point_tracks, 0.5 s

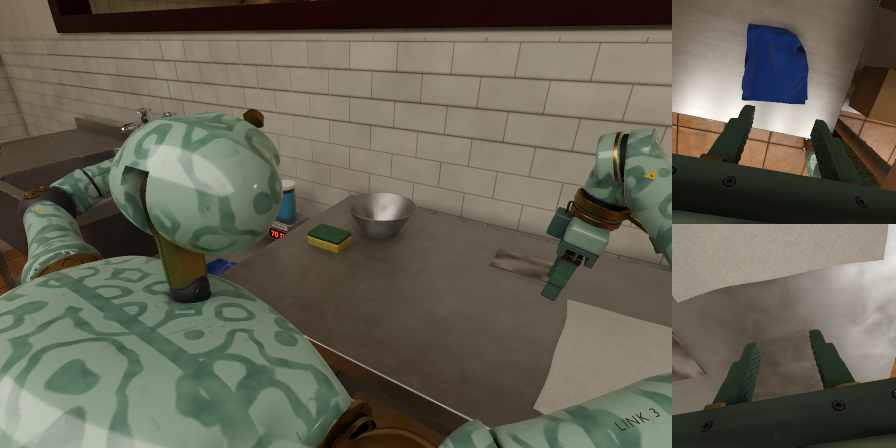R 344 91 612, -16 83 54, -56 37 -74, 50. L -361 -12 1027, 10 83 54, 83 23 -51, 58. Camera 1384, -1 -89 -45
0: (592.5, 217.1, 0.547)
1: (556.2, 270.2, 0.638)
2: (549.7, 291.9, 0.586)
10: (184.7, 178.0, 0.962)
11: (208.5, 222.0, 1.007)
12: (189.6, 215.3, 1.047)

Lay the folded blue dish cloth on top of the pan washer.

done
